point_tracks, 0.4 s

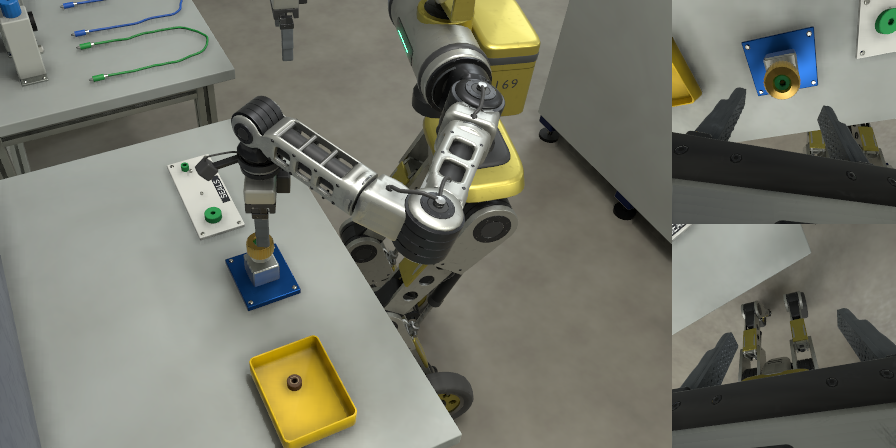R -102 -366 1455, -2 68 73, -17 -72 67, 110. L -119 -7 1236, -3 68 73, -1 -73 68, 80. Base. Camera 1054, 2 -68 -73
0: (280.9, -20.7, 1.367)
1: (287.0, 55.0, 1.411)
2: (278.8, 17.9, 1.498)
10: (259.9, 165.8, 1.148)
11: (264.8, 197.6, 1.270)
12: (261.8, 241.6, 1.202)
base: (0.000, 0.000, 0.000)

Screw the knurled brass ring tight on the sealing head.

0: (280.9, -20.7, 1.367)
1: (286.9, 54.9, 1.411)
2: (278.8, 17.8, 1.498)
10: (293.9, 136.5, 1.136)
11: (295.8, 171.4, 1.258)
12: (294.4, 214.4, 1.190)
